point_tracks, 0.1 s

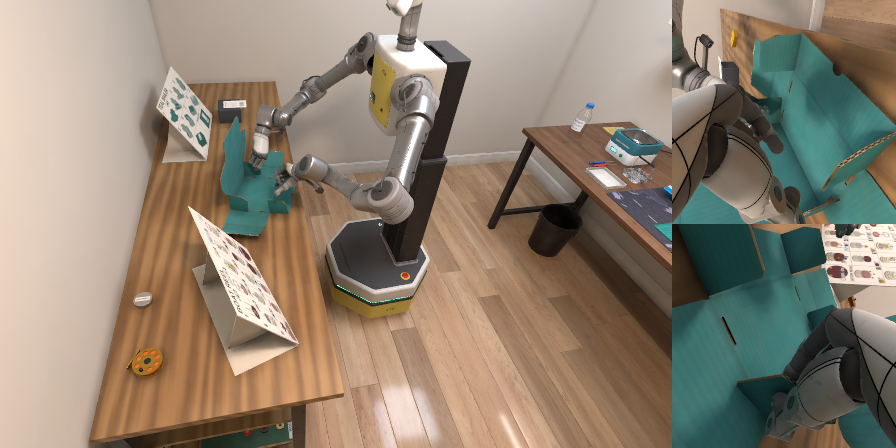R -353 -239 1641, -50 70 51, 23 67 -71, 0, tips 18 40 122, 20 54 121, 7 49 68, -11 46 60. L -227 -132 1435, -76 54 36, 4 60 -80, 23, tips 15 -24 122, 17 -78 124, 7 -47 80, -11 -44 71. Base. Camera 1022, 6 -72 -69
0: (264.3, 144.9, 1.580)
1: (252.9, 166.1, 1.648)
2: (253.2, 168.7, 1.634)
3: (0.018, 0.040, 0.122)
4: (0.020, 0.054, 0.121)
5: (0.007, 0.049, 0.068)
6: (-0.011, 0.046, 0.060)
10: (297.7, 169.0, 1.391)
11: (274.1, 190.8, 1.418)
12: (275.1, 184.9, 1.452)
13: (0.015, -0.024, 0.122)
14: (0.017, -0.078, 0.124)
15: (0.007, -0.047, 0.080)
16: (-0.011, -0.044, 0.071)
base: (0.000, 0.000, 0.000)

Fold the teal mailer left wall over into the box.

0: (264.5, 146.1, 1.584)
1: (253.3, 167.3, 1.653)
2: (253.7, 169.9, 1.639)
3: (0.021, 0.068, 0.108)
4: (0.025, 0.033, 0.105)
10: (297.4, 169.1, 1.392)
11: (273.9, 191.0, 1.419)
12: (274.8, 185.1, 1.453)
13: (0.015, -0.023, 0.122)
14: (0.017, -0.077, 0.124)
